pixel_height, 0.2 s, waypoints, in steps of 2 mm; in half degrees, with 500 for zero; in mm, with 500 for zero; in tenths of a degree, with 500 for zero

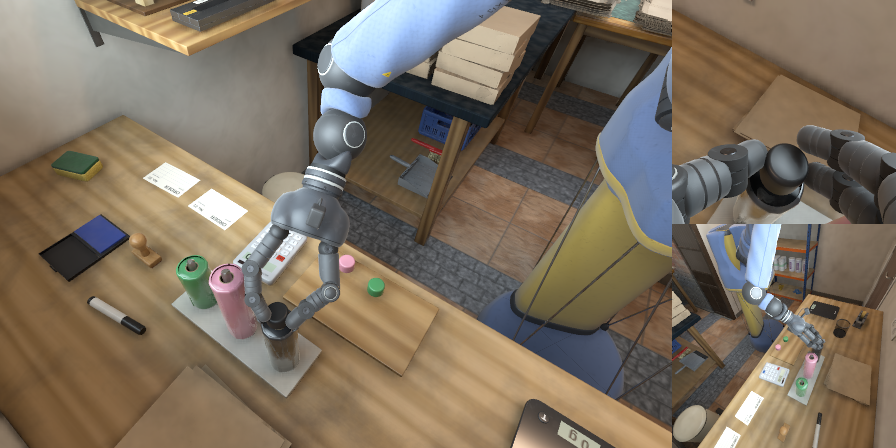R -62 482 248, -30 60 -74, -95 -22 21, 24, tips 0 -24 176, 15 19 176, -15 26 178. Base. Camera 1572, 3 76 65, 100 -4 0

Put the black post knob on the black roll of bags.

R279311542500500500485t500506498i500500500m500492498 B500500500
